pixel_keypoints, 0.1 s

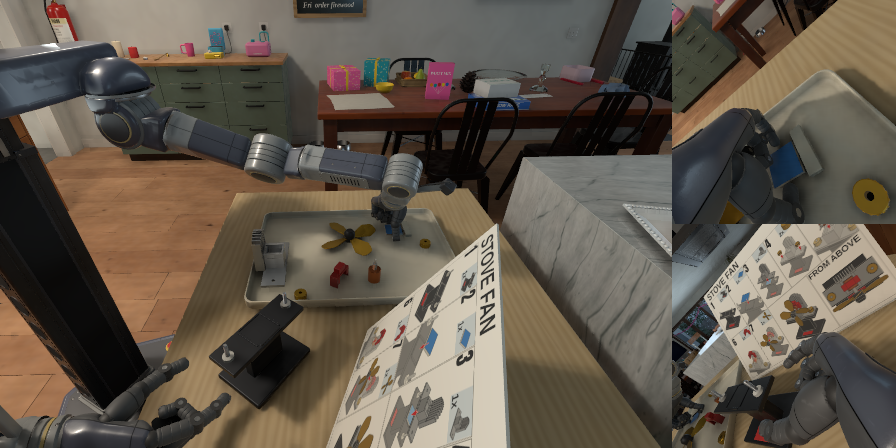R -175 204 436, 57 -30 76, 82 32 -48, 46, tips 15 5 124, 15 88 125, 6 44 74, -10 40 66, -21 39 60. L 143 19 859, 1 83 56, 1 56 -83, 30, tips 16 -16 108, 16 -78 107, 6 -43 74, -10 -40 66, -21 -39 59. Base. Camera 497, -1 -83 -56

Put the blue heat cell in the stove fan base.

R260852500347716502381761497t500500500i500500500m500500500r500501500l500500500 L560446500557517504554502497t500498499i500504500m500500500r500500500l500500500
